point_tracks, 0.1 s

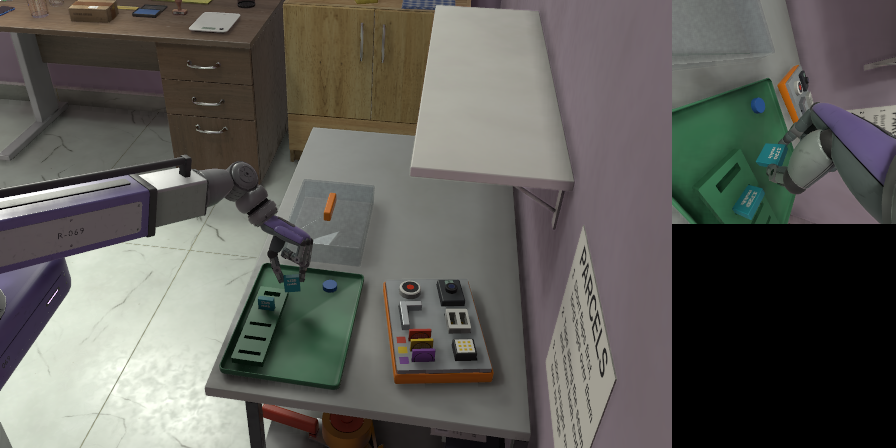R -86 110 1403, 1 99 11, 100 -2 3, 12, tips 16 20 122, 16 62 122, 7 33 70, -8 28 65, -16 31 56. Base. Camera 997, 0 -80 -59
0: (292.6, 218.3, 1.390)
1: (286.1, 275.6, 1.403)
2: (301.5, 275.3, 1.404)
3: (0.016, 0.020, 0.122)
4: (0.016, 0.062, 0.122)
5: (0.007, 0.033, 0.070)
6: (-0.008, 0.028, 0.065)
7: (-0.016, 0.031, 0.056)
base: (0.000, 0.000, 0.000)

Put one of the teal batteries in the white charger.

0: (304.3, 219.9, 1.377)
1: (306.0, 277.7, 1.391)
2: (315.6, 276.3, 1.394)
3: (0.020, 0.057, 0.107)
4: (0.023, 0.027, 0.107)
6: (-0.008, 0.029, 0.064)
7: (-0.016, 0.031, 0.057)
